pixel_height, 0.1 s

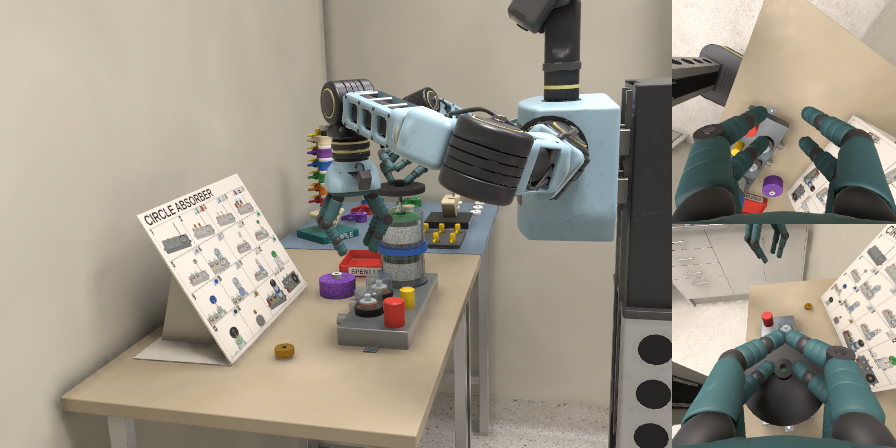R 114 236 1415, -32 55 -77, -92 2 39, 0, tips 19 -5 131, 19 8 131, -19 16 131, -19 -18 131. L 15 286 1070, 0 100 0, -98 0 -20, 33, tips 19 25 131, 19 -24 131, -19 -25 131, -19 25 131. Base. Camera 506, -1 23 97, 100 5 0

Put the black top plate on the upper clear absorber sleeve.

R397175264501500499500t500502499i500497498m500496499r500505499 L354241220500500500501t500501500i500500500m500500500r500500500 B500500500
